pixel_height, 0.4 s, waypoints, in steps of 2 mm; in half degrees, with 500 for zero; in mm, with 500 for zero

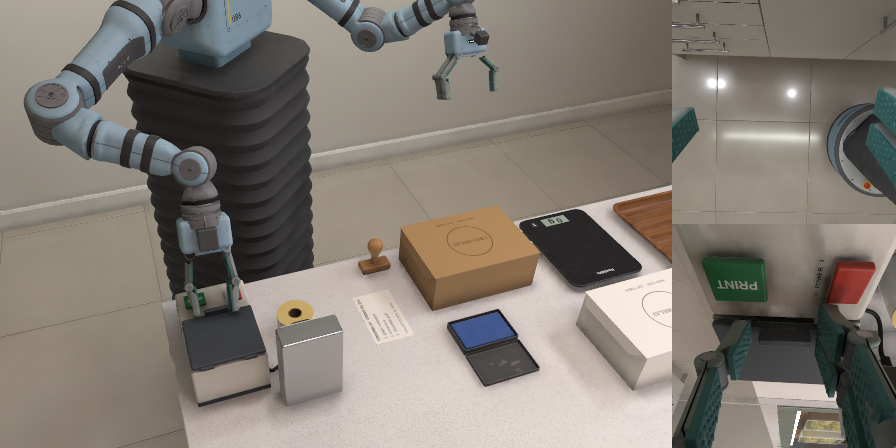R -205 782 774, 10 90 -43, 94 5 33, 50. L 312 696 1359, 13 91 -39, -93 -2 -36, 120. Camera 1780, 0 62 78, 100 0 0

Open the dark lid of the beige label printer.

R213300499500500500459 L468094542
